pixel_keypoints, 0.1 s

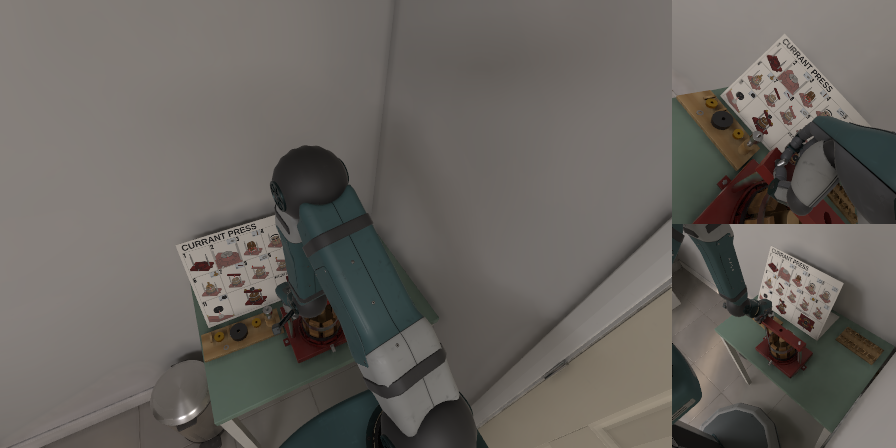R -131 243 916, -1 69 73, -53 -62 58, 3, tips 18 33 107, 19 58 108, 6 44 64. Base. Camera 1014, 0 -69 -72

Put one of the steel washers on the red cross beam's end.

R448593500456634497450622503t500497501i499502500m500500500 B500500500
